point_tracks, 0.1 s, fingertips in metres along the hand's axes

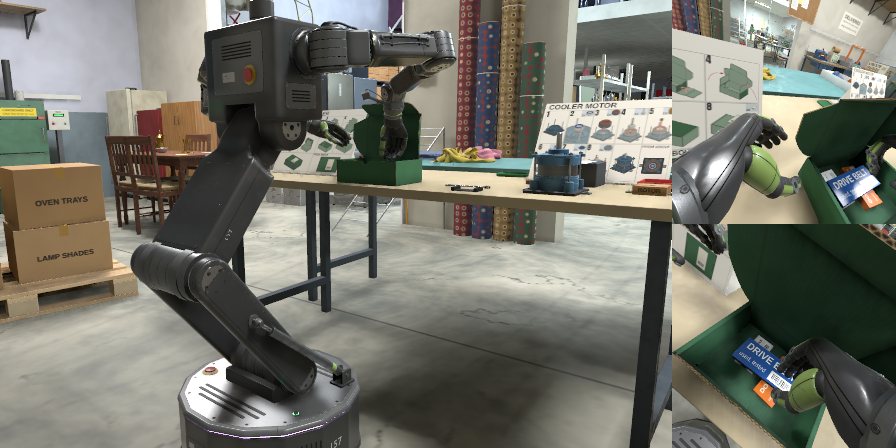R 164 -237 1775, -27 96 9, 46 4 89, 24, tips 15 27 124, 21 66 125, 4 66 125, -12 67 122, -28 69 109. L 20 -320 1973, 64 67 -38, -67 23 -71, 60, tips 15 -9 124, 21 -84 126, 4 -84 125, -12 -85 122, -28 -87 109. Base. Camera 968, -1 -98 -18
0: (393.1, 119.4, 1.764)
1: (380.7, 152.6, 1.756)
2: (385.5, 154.7, 1.795)
3 thumb: (0.015, 0.027, 0.124)
4 index: (0.021, 0.066, 0.125)
5 middle: (0.004, 0.066, 0.125)
6 ring: (-0.012, 0.067, 0.122)
7 little: (-0.028, 0.069, 0.109)
10: (320.6, 119.9, 2.018)
11: (333.3, 140.0, 1.945)
12: (347.2, 137.6, 2.002)
13 thumb: (0.015, -0.009, 0.124)
14 index: (0.021, -0.084, 0.126)
15 middle: (0.004, -0.084, 0.125)
16 ring: (-0.012, -0.085, 0.122)
17 little: (-0.028, -0.087, 0.109)
base: (0.000, 0.000, 0.000)

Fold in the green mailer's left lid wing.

0: (396.0, 127.1, 1.782)
1: (382.7, 159.3, 1.770)
2: (387.6, 161.9, 1.809)
4 index: (0.021, 0.066, 0.126)
5 middle: (0.004, 0.066, 0.126)
10: (327.9, 119.3, 2.012)
11: (340.8, 139.6, 1.939)
12: (354.6, 137.2, 1.996)
15 middle: (0.004, -0.085, 0.125)
